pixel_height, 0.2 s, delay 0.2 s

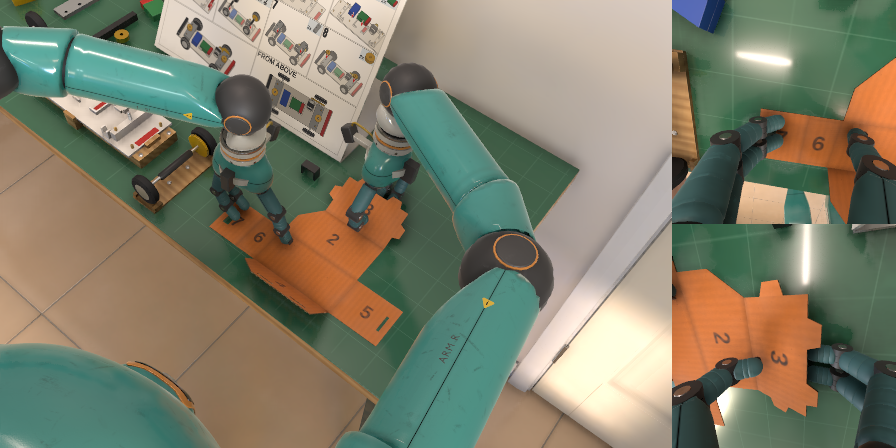R 94 861 587, -12 98 -14, 60 19 78, 39, tips 0 -29 129, 12 28 130, -12 28 131. L -100 851 580, -6 100 2, 84 6 -54, 68, tips 0 77 144, 12 -8 147, -12 -8 147. Base. Camera 869, 4 84 55, 100 -5 0

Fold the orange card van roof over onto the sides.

R365214025501500502499t500500500i500499500m500501500 L242212011501500502498t500498501i500500500m500500500
